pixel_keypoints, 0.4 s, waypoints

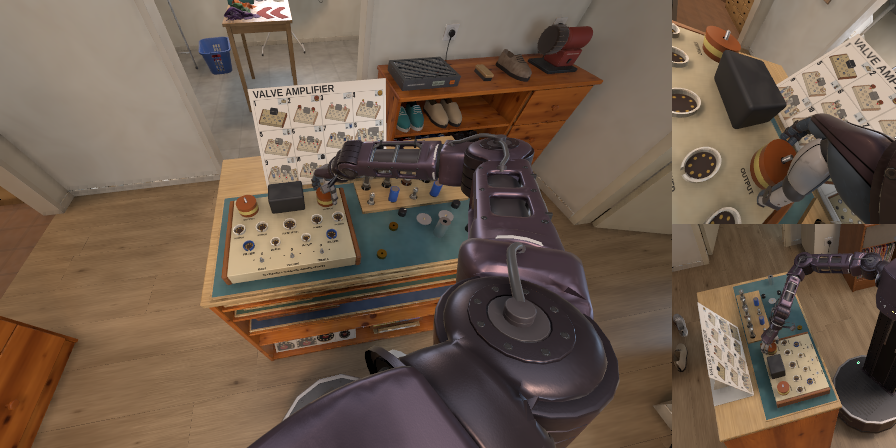R -30 -89 727, 1 59 81, -64 -61 46, 69, tips 12 -1 104, 20 80 106, 5 80 105, -8 34 55, -18 34 50. Base. Head -35 53. Camera 614, 0 -61 -80

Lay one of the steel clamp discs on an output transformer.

R487389465498454471480430467t500506501i500497500m500495500r500500500l500499501 B500501501 E502500
